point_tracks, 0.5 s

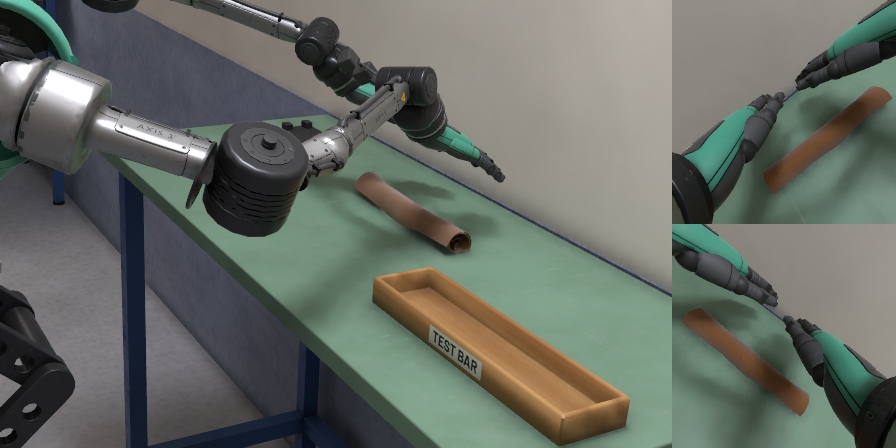R 139 -44 1527, -12 85 51, 78 -24 58, 29, tips 56 104 74, 27 143 97, 4 153 102, -18 145 98, -40 123 85. L 89 -92 1631, 6 98 21, -97 11 -22, 30, tips 55 -104 75, 27 -143 96, 4 -153 102, -18 -145 98, -40 -122 85. Base. Camera 1427, 5 -93 -36
0: (445.6, 117.6, 1.466)
1: (419.1, 196.7, 1.512)
2: (443.8, 189.0, 1.541)
3: (0.056, 0.104, 0.074)
4: (0.027, 0.143, 0.097)
5: (0.004, 0.153, 0.102)
6: (-0.018, 0.145, 0.098)
7: (-0.040, 0.123, 0.085)
10: (388.8, 85.5, 1.606)
11: (377.1, 165.1, 1.626)
12: (408.0, 162.1, 1.637)
13: (0.055, -0.104, 0.075)
14: (0.027, -0.143, 0.096)
15: (0.004, -0.153, 0.102)
16: (-0.018, -0.145, 0.098)
17: (-0.040, -0.122, 0.085)
base: (0.000, 0.000, 0.000)

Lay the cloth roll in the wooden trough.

0: (444.2, 116.1, 1.468)
1: (419.2, 197.3, 1.507)
2: (443.1, 190.2, 1.538)
4: (0.027, 0.144, 0.096)
6: (-0.017, 0.145, 0.097)
7: (-0.040, 0.122, 0.085)
10: (390.5, 85.6, 1.603)
11: (374.7, 164.2, 1.628)
12: (406.1, 162.5, 1.638)
13: (0.055, -0.103, 0.074)
15: (0.005, -0.154, 0.102)
16: (-0.017, -0.145, 0.097)
17: (-0.040, -0.123, 0.085)
